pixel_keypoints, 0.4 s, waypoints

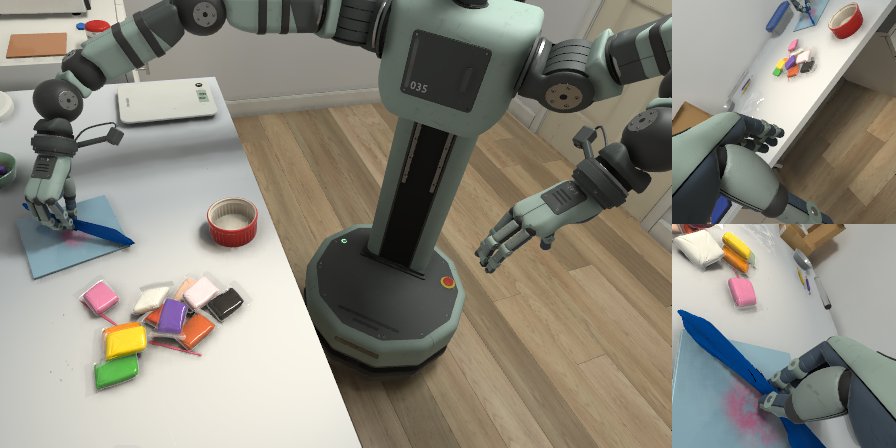R -460 -2 766, -4 78 63, -11 62 -78, 2, tips 14 28 106, 19 43 106, 4 43 106, -11 40 103. L 240 33 600, -11 70 71, 96 -12 26, 81, tips 13 10 103, 18 -89 104, 3 -90 105, -11 -91 103. Camera 623, 11 -70 -70

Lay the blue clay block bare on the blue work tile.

R210414510238498506232507512t500519494i498490496m500495497r501499499 L717433500708528500645543500t500500500i500501500m500501500r500500500
